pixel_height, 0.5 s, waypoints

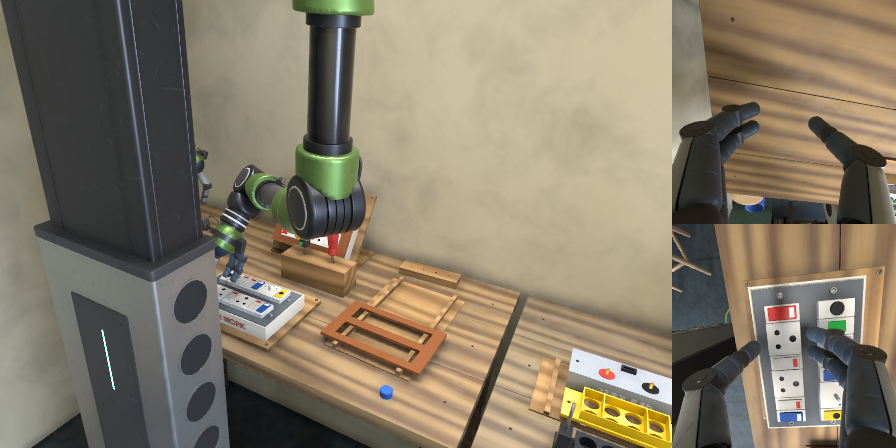R -244 586 960, -21 97 11, 49 1 87, 49, tips 0 -34 145, 12 33 146, -12 33 146. L -416 552 1383, 0 100 0, 91 0 -41, 54, tips 0 36 146, 12 -34 147, -12 -35 147. Base. Camera 676, 1 41 91, 100 -3 0

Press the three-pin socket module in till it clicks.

R227270098506503466503t500499500i500501500m500501500 L192196123500500500499t500500500i500500500m500500500 B500500500
